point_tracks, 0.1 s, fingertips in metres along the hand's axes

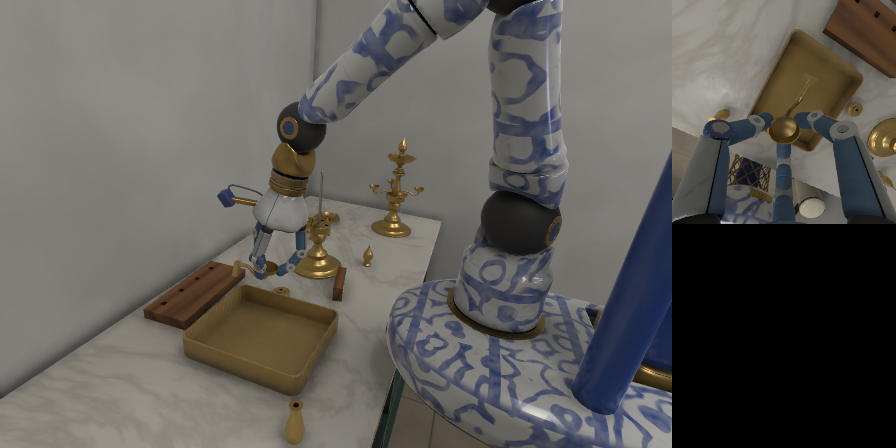R -120 75 661, -27 88 40, 33 -30 89, 28, tips 0 -23 146, 19 11 146, -19 11 146. Base. Camera 555, 7 -92 -39
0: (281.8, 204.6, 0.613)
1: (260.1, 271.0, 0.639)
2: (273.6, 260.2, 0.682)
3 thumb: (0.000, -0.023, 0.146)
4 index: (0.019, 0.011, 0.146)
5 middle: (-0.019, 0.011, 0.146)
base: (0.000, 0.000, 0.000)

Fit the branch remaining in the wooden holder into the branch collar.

0: (281.7, 204.6, 0.613)
1: (262.2, 269.3, 0.646)
2: (271.6, 261.7, 0.676)
3 thumb: (0.000, -0.011, 0.140)
4 index: (0.003, 0.002, 0.138)
5 middle: (-0.003, 0.002, 0.138)
base: (-0.004, -0.003, 0.000)
